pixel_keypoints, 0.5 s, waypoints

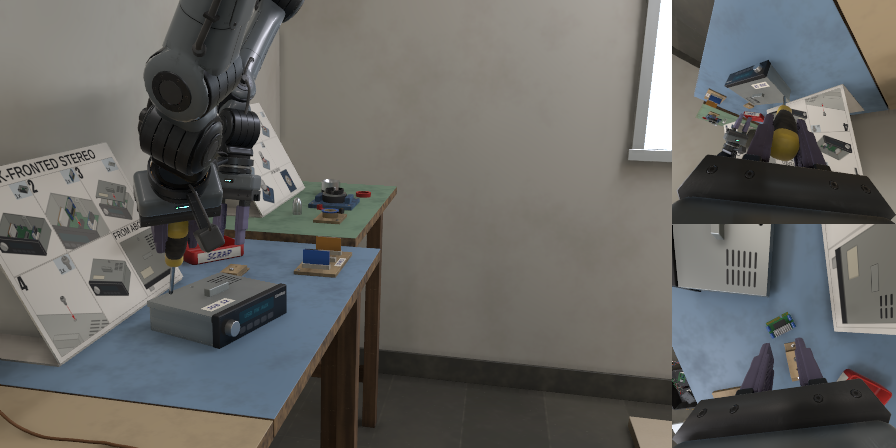R -204 25 1368, -9 99 6, -97 -10 22, 32. L -207 17 923, -21 53 82, -93 15 -34, 30. Base. Camera 1262, 1 -97 -23

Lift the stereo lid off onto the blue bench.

R413442427399531374374524385 L343438499332519505348516494 B500500500
